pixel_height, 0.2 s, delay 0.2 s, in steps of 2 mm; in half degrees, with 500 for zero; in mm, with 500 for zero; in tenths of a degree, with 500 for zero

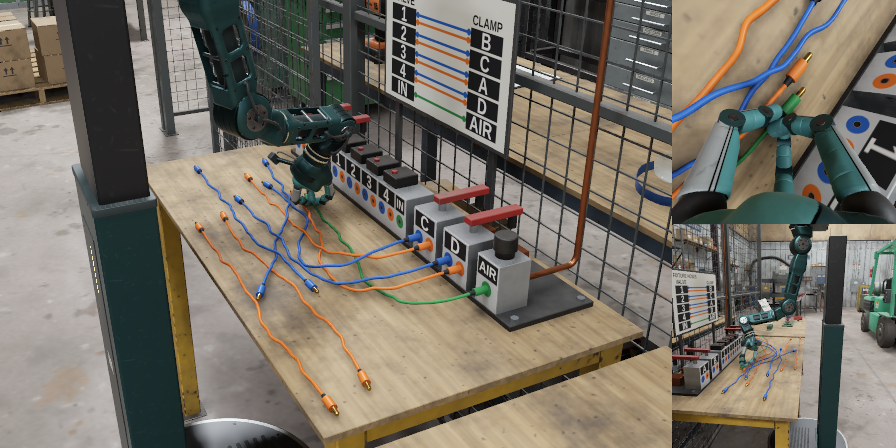R -72 768 1714, -5 84 55, 76 -32 57, 8, tips 0 -12 151, -10 -6 133, -12 7 152. Base. Camera 1605, -1 44 90, 100 2 0

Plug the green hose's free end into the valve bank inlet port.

R310199417500500500492t500510498i501501501m516491489 B500500500
